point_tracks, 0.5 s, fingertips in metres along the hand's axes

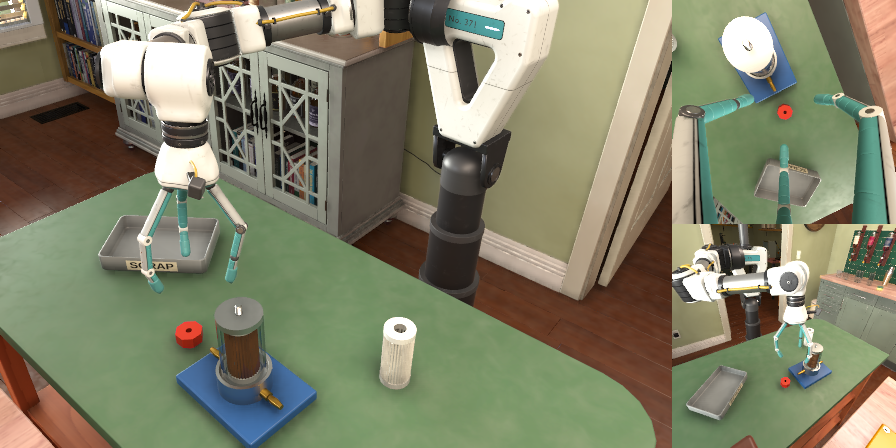R -215 68 891, -7 88 46, -99 -14 11, 103, tips 0 -58 200, 50 29 200, -50 29 199. Camera 744, 2 -83 -56
0: (187.4, 196.0, 0.835)
1: (230.7, 274.7, 0.884)
2: (151.4, 262.9, 0.897)
3 thumb: (0.000, -0.058, 0.200)
4 index: (0.050, 0.029, 0.200)
5 middle: (-0.050, 0.029, 0.199)

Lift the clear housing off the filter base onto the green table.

0: (219.2, 190.6, 0.810)
1: (246.9, 285.5, 0.819)
2: (179.5, 259.0, 0.873)
5 middle: (-0.051, 0.029, 0.199)
